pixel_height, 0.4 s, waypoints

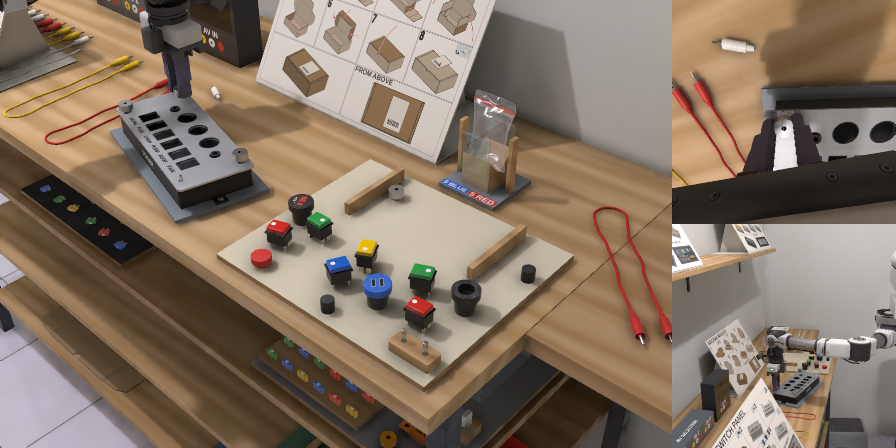R -284 669 1287, -1 100 0, 65 0 -76, 20. Base. Camera 736, -2 60 80, 100 4 0

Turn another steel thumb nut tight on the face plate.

R179086067500501500515 B500500500
